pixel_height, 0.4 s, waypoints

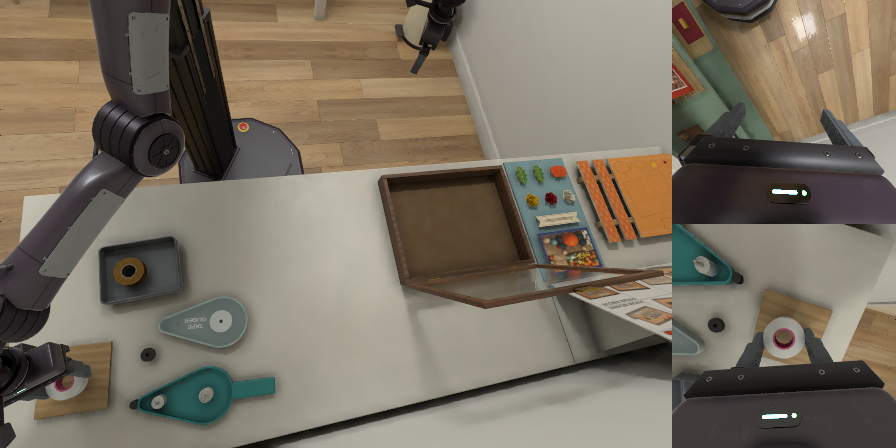R -360 720 -78, 11 97 -19, -87 0 -50, 56. L 379 728 785, 0 100 0, 31 0 95, 110. Base. Camera 777, 16 94 31, 98 -17 0

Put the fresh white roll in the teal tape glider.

R107389084500500500490 L419054048500500500500 B500500500
